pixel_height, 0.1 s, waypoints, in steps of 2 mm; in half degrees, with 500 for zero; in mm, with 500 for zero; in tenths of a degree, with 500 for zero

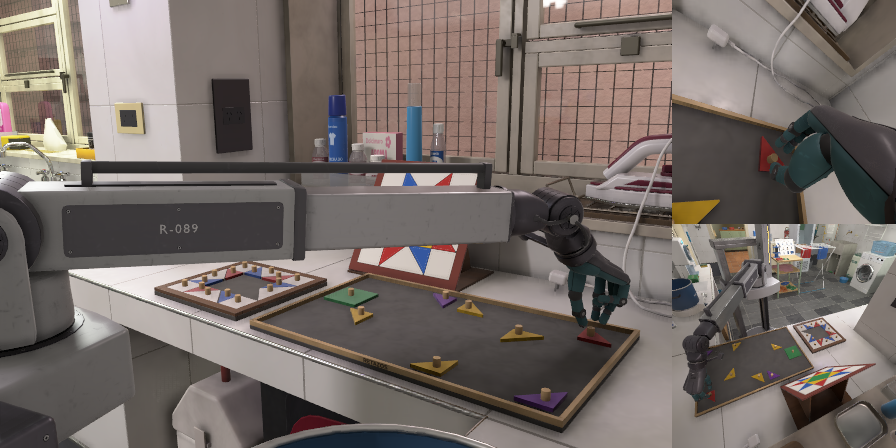R 432 391 985, 0 100 0, 91 0 41, 22, tips 15 29 122, 23 66 123, 6 66 123, -9 32 78, -18 32 70. Base. Camera 1307, -1 21 98, 100 3 0

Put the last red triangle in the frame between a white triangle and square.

R590320454499498500499t500500500i500500500m500500500r500500500l500500500 B500500500
